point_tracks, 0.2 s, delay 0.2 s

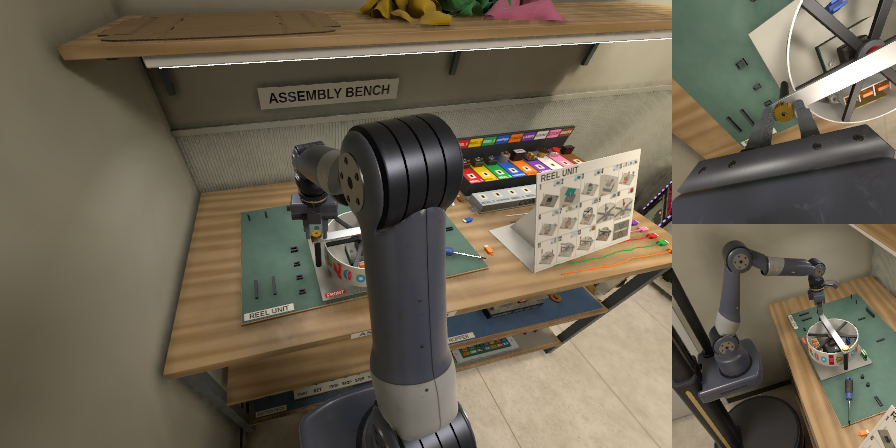R -52 25 730, 0 71 70, 100 -2 3, 34. Base. Camera 688, 0 -72 -70
0: (313.1, 197.6, 0.646)
1: (305.4, 232.8, 0.729)
2: (325.5, 232.3, 0.731)
base: (0.000, 0.000, 0.000)

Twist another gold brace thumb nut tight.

0: (312.8, 197.6, 0.646)
1: (309.6, 238.9, 0.714)
2: (321.1, 226.6, 0.746)
